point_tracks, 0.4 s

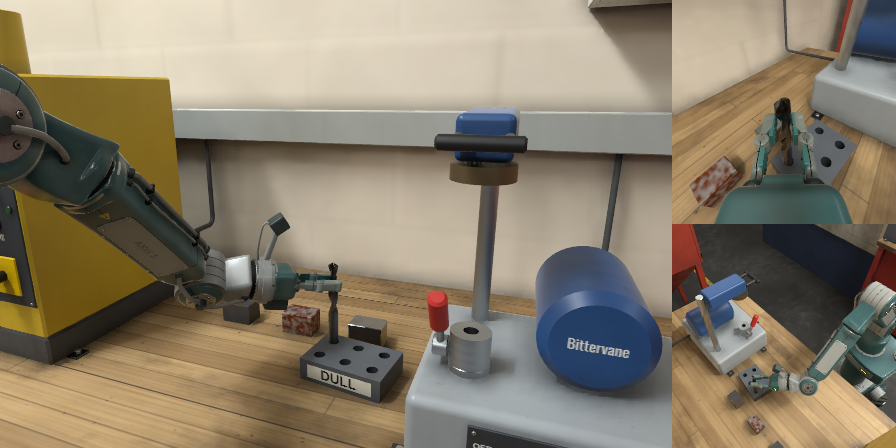R -7 92 756, 93 7 36, 33 26 -91, 15. Camera 1315, -1 -96 -27
0: (255.6, 278.9, 0.713)
1: (327.2, 277.3, 0.772)
2: (334.3, 285.6, 0.740)

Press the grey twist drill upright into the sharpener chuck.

0: (259.8, 231.8, 0.685)
1: (337.5, 236.6, 0.729)
2: (341.0, 240.6, 0.711)
